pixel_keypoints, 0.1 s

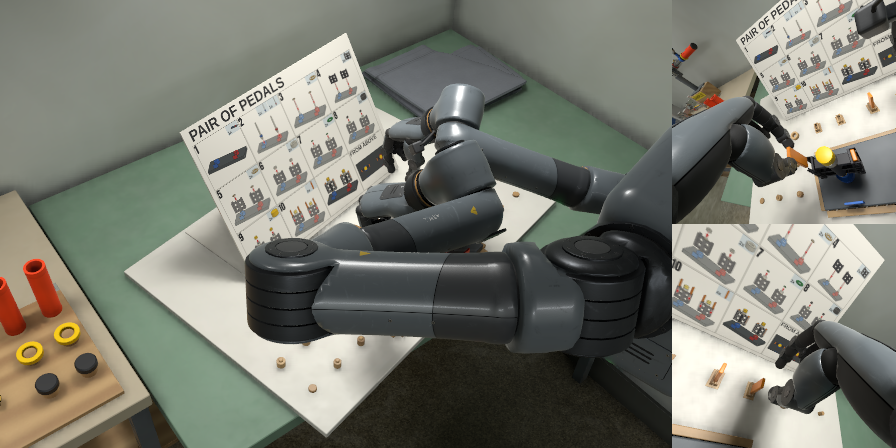R 125 -102 1415, -2 71 70, -60 -57 56, 14, tips 17 25 124, 25 67 125, 6 44 75, -13 40 67. L 76 20 1181, -1 69 72, 91 31 -28, 3, tips 17 -32 123, 25 -59 125, 6 -45 63, -14 -42 56. Base. Camera 1045, 0 -71 -71

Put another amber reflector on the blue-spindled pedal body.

R568344502567428502557412502t500500500i500499500m500500501r500500500 L552434500553520501541515499t502493498i499507497m500500500r500501501
